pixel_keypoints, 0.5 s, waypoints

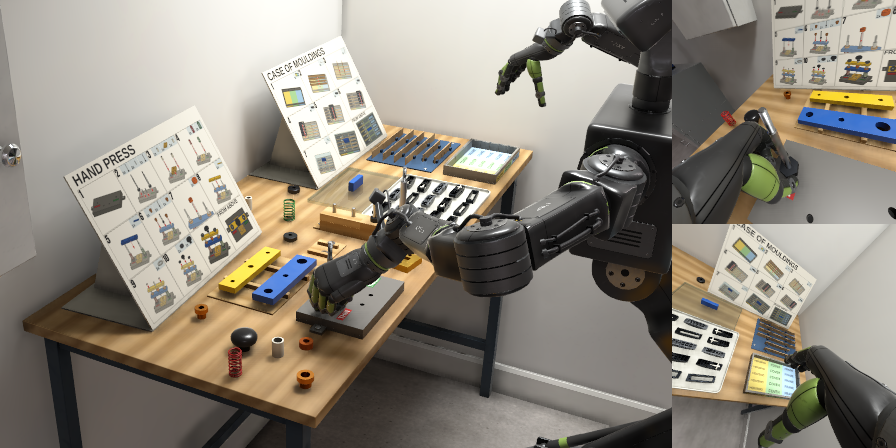R 426 -296 2013, -3 90 43, -69 -33 65, 96, tips 15 -12 123, 21 106 124, 4 106 125, -13 107 122, -28 104 102. L -11 140 1537, -13 67 73, 95 -11 28, 15, tips 16 -26 125, 15 -68 126, 7 -43 74, -10 -40 66, -21 -39 60. Base. Camera 828, 2 -90 -43

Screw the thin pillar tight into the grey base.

R689231500703317500662299500 L488552499498618496486617504t501478493i504524492m500500497r500500497l501500497
